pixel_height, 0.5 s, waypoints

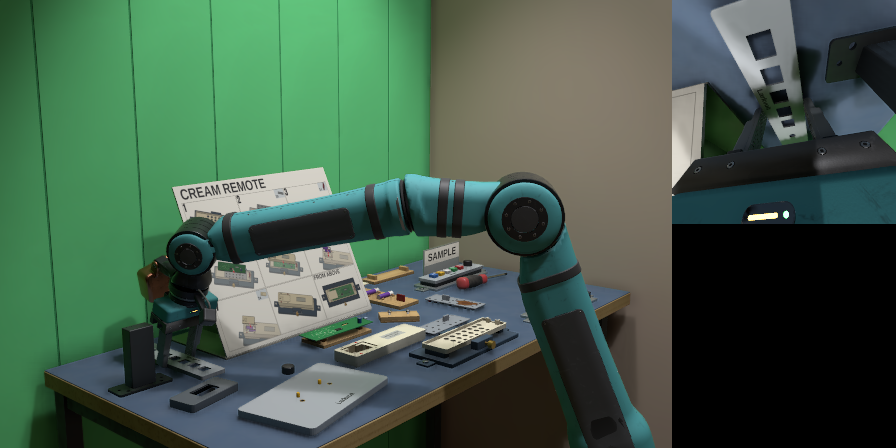R -296 498 1402, -24 95 21, -67 0 -74, 52. Camera 514, 0 18 98, 100 1 0

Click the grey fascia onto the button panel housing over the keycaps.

R198336066500500500490
